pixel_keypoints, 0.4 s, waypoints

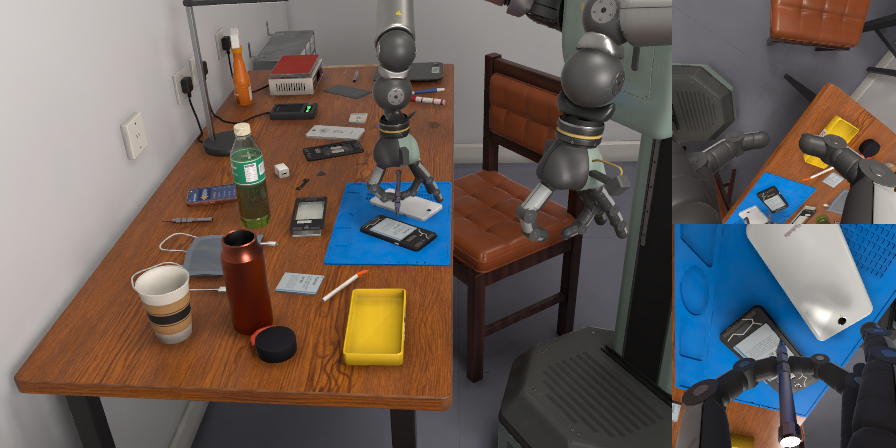R 130 -50 1502, 9 88 46, 96 -21 21, 5, tips 0 -13 129, 23 81 144, 0 10 131, -23 81 144. L 310 21 1031, -9 90 42, -92 9 -37, 26, tips 0 23 129, 23 -102 129, 0 -21 131, -23 -102 129. Base. Camera 770, -8 -87 -49

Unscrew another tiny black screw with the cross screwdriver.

R556384500559466499562460506t500521484i500501500m500467468r500501500 L734403500700523499729518501t500501500i500500500m500500500 B500500500
